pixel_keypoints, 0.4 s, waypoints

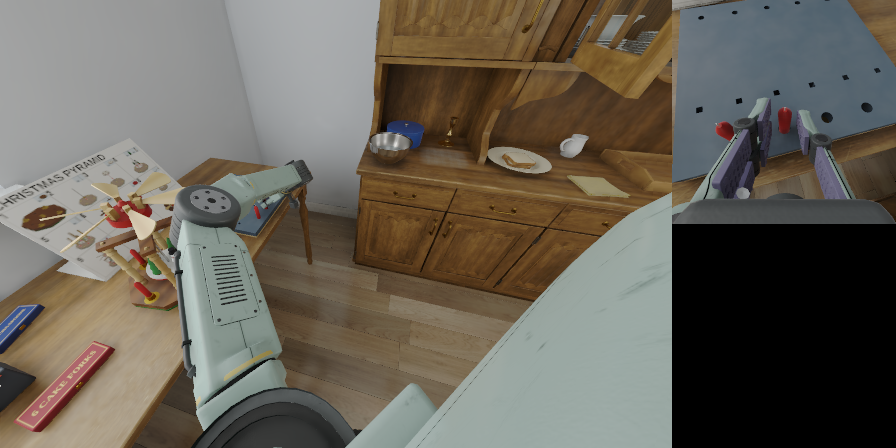R -272 -95 871, -64 24 73, 50 -59 63, 27. Base. Head -35 43. Camera 598, 0 -73 -68

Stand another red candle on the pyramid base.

R442448513424469512433460512 B500500500
